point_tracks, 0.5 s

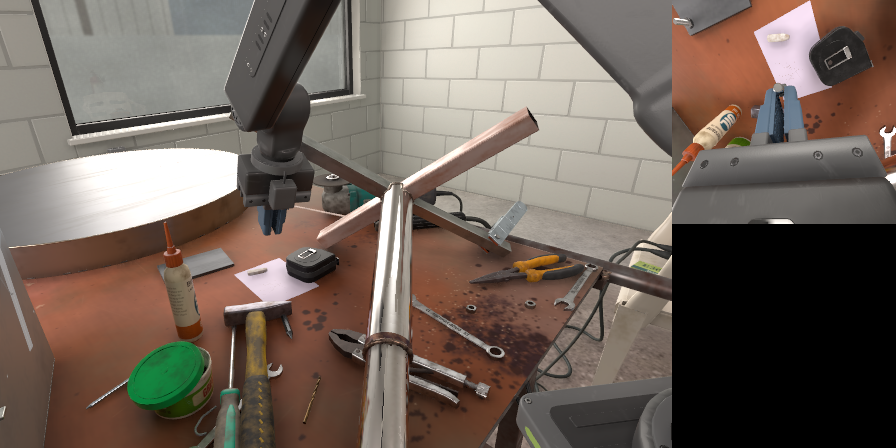R -100 -4 601, -19 78 60, 90 -10 42, 6. Camera 1133, -4 -92 -40
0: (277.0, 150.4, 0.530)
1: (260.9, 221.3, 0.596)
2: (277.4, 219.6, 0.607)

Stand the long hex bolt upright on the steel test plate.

0: (235.6, 192.5, 0.592)
1: (223.9, 244.4, 0.670)
2: (235.1, 241.4, 0.681)
